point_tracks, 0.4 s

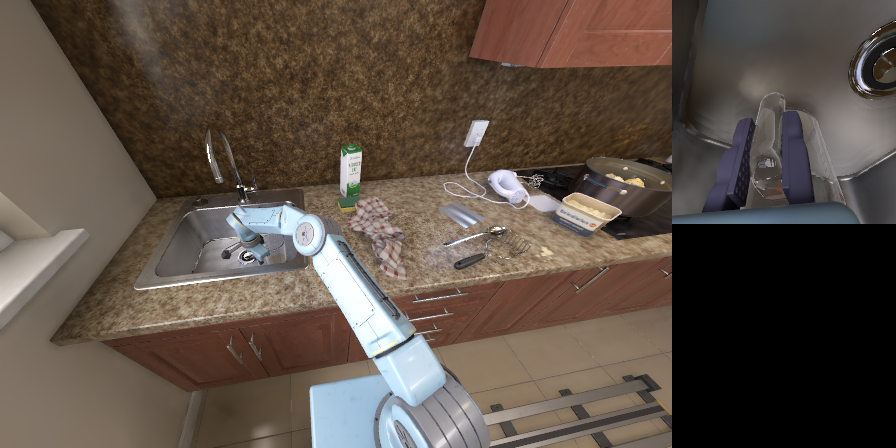R -309 132 873, 0 75 66, -77 -42 47, 22. Base. Head -9 41. Camera 1505, 0 -75 -66
0: (247.9, 235.1, 0.793)
1: (259.0, 259.6, 0.863)
2: (252.5, 254.4, 0.883)
base: (0.000, 0.000, 0.000)
head: (-0.150, 0.720)

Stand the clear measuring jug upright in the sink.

0: (248.5, 237.3, 0.800)
1: (257.9, 260.1, 0.875)
2: (254.8, 257.5, 0.885)
head: (-0.152, 0.721)
